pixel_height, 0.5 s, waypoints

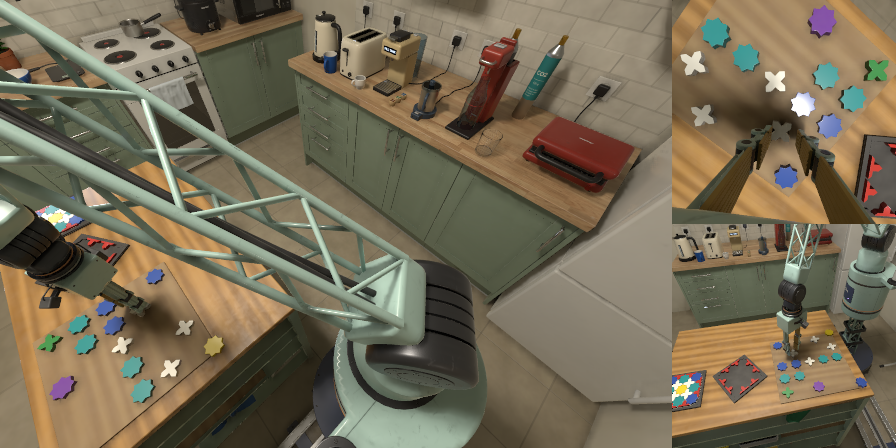R -600 758 266, -1 100 0, -96 -1 27, 48. Base. Camera 821, 0 81 58, 100 0 0

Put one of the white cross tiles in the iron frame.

R131303056500501499500 B500500500
